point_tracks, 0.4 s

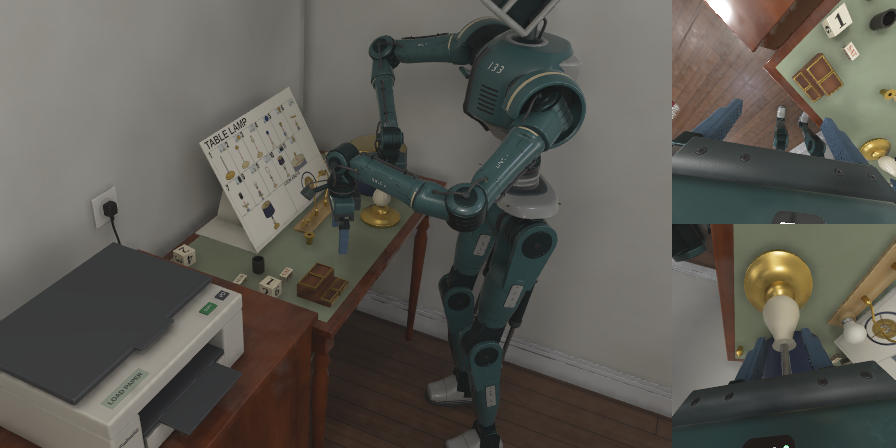R 148 -131 2147, -5 55 84, -100 2 -7, 48. L 9 27 1674, -4 84 54, -13 -54 83, 110. Base. Camera 1885, 4 -84 -54
0: (386.4, 157.0, 2.046)
1: (393.0, 180.9, 2.149)
2: (371.4, 181.2, 2.145)
10: (340.6, 191.3, 1.610)
11: (335.0, 219.9, 1.728)
12: (342.3, 249.2, 1.620)
base: (0.000, 0.000, 0.000)

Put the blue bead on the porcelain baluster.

0: (386.7, 154.9, 2.040)
1: (393.4, 179.1, 2.142)
2: (371.7, 179.4, 2.138)
10: (342.7, 192.1, 1.607)
11: (336.9, 220.7, 1.725)
12: (344.4, 250.1, 1.617)
